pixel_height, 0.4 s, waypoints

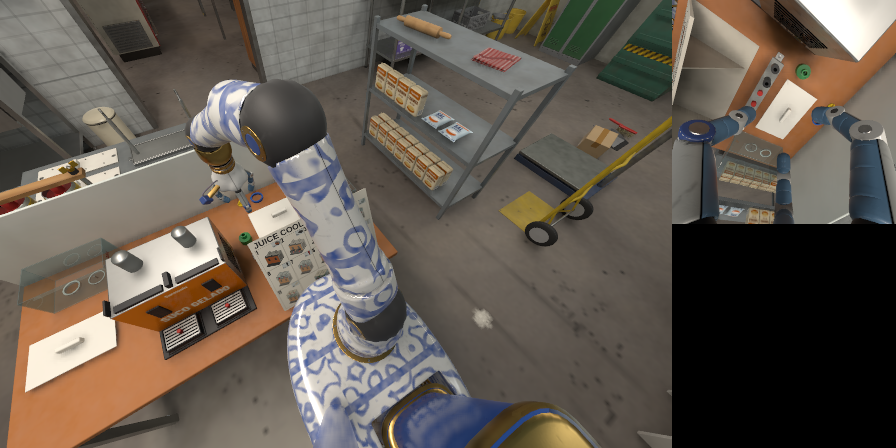R -289 567 462, -5 99 11, -57 -12 81, 72, tips 0 -44 147, 38 22 147, -38 21 147. Base. Camera 878, 0 84 55, 100 0 0

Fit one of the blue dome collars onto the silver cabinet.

R241197311500500500501t500500500i500500500m500500500 B540596470
